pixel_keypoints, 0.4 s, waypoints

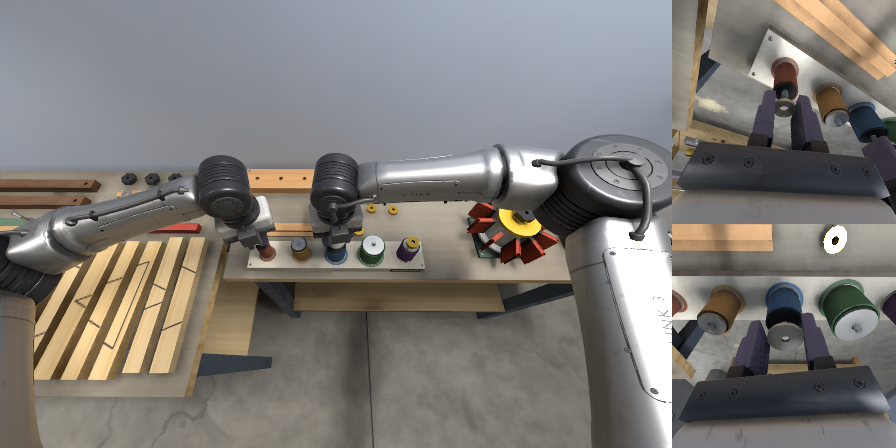R 0 24 532, 0 49 87, 98 -16 9, 37. L -170 29 525, 0 49 87, 94 -30 17, 20. Base. Head 0 61. Camera 1451, 0 -49 -87

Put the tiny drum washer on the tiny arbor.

R499470507488518506510512505 L402475513429517509414524511 B500500500
